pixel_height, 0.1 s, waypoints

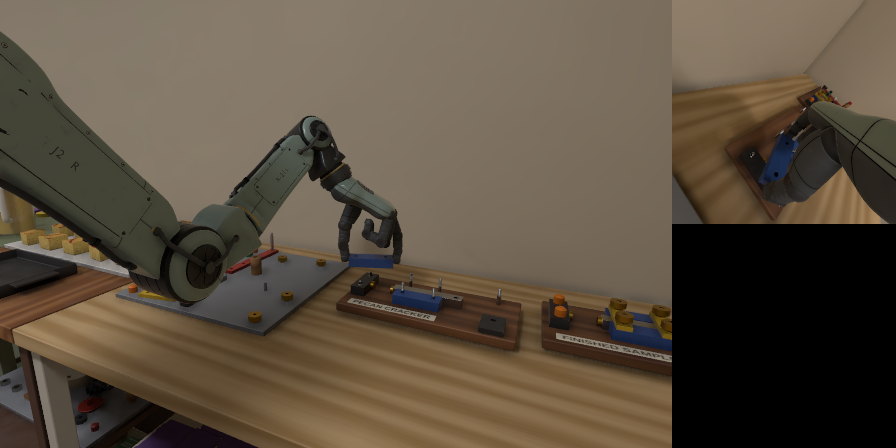R 71 261 783, -1 100 0, 100 1 -9, 56, tips 20 6 149, 19 109 150, 8 54 76, -13 52 67. Base. Camera 362, 0 24 97, 100 0 0

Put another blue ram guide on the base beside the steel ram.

R415256101500536499486t501520500i501479500m500500500r500500500 B500500500
